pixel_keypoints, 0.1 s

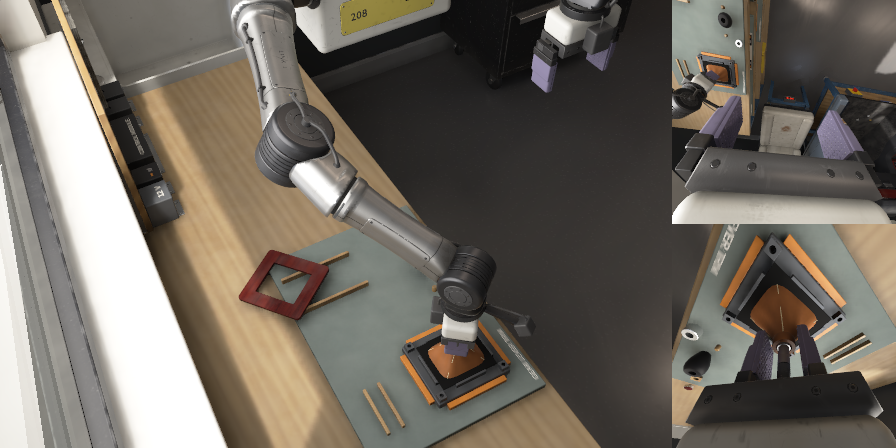R 205 193 1144, 6 65 76, -21 75 -63, 33. L 360 -239 1039, 7 65 75, 90 -37 24, 94. Camera 1096, -7 -65 -75

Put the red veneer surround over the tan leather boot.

R625597488621635492615683486 L748162500
